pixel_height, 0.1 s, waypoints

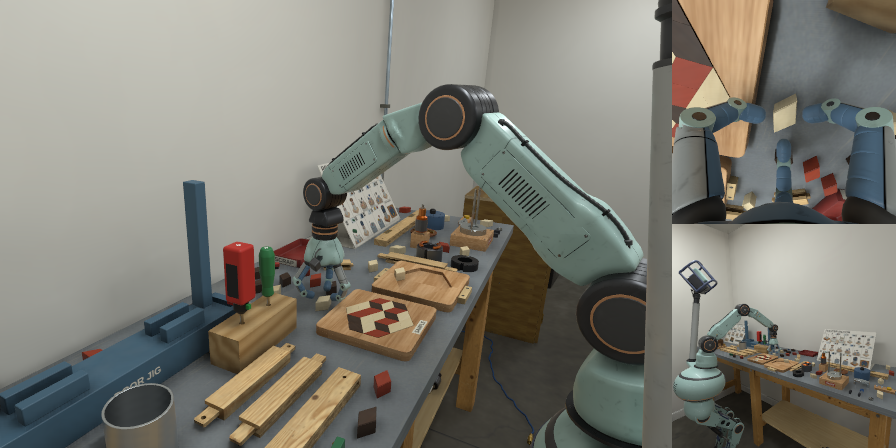R -17 456 925, 1 100 0, -75 1 66, 45, tips 0 -30 132, 27 15 133, -27 15 133. Base. Camera 487, 1 29 96, 100 -2 0

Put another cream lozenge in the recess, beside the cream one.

R322298023500499500492t500503500i496498500m505498500
